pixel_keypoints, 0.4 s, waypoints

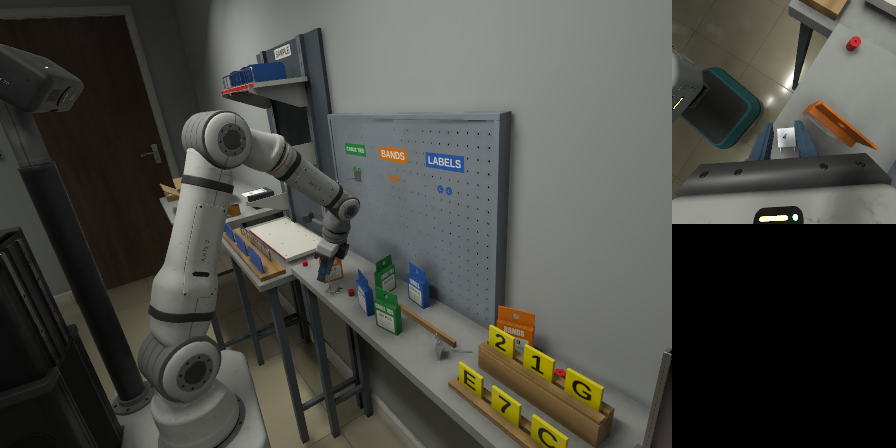R -33 140 1035, -23 85 47, 38 -37 85, 30. Base. Camera 543, -13 -93 -35

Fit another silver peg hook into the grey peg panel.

R488509505485573495492560496 B500500500
